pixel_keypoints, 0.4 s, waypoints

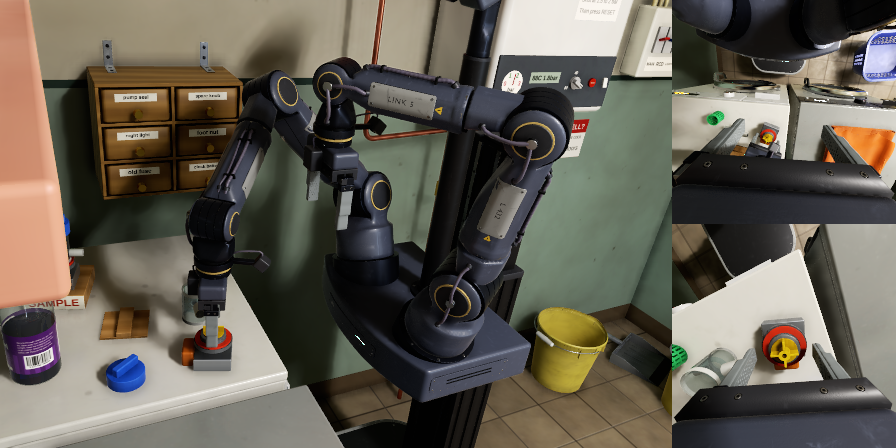R -231 192 1108, -10 89 44, 12 45 -88, 80. L -17 -29 1037, -10 89 44, 43 44 -79, 110. Base. Camera 765, 10 -89 -44

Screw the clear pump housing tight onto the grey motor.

R378565498379624498376671498 L496378500505498500475452500 B500500500
